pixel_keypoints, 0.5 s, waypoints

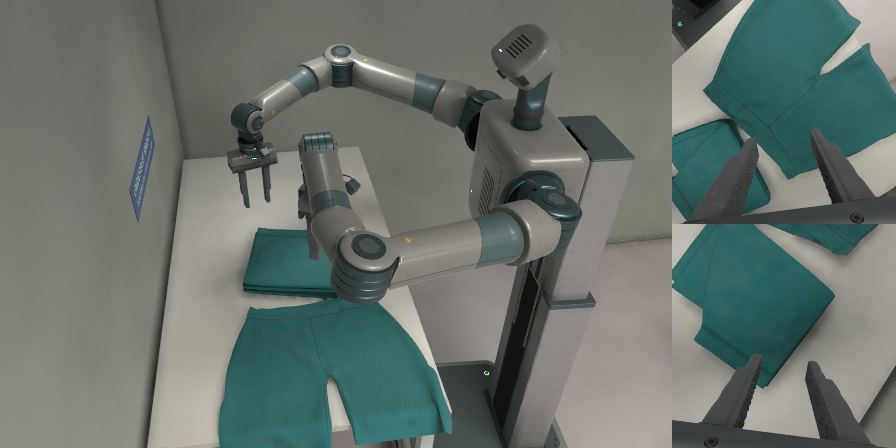R -229 -70 1684, 1 80 60, -91 26 -33, 51. L -36 51 1375, 1 80 61, -37 57 -74, 60. Base. Camera 2007, -1 -80 -60

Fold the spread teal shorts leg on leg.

R413447463430495465403504465 L449539451439615457464586451 B500500500
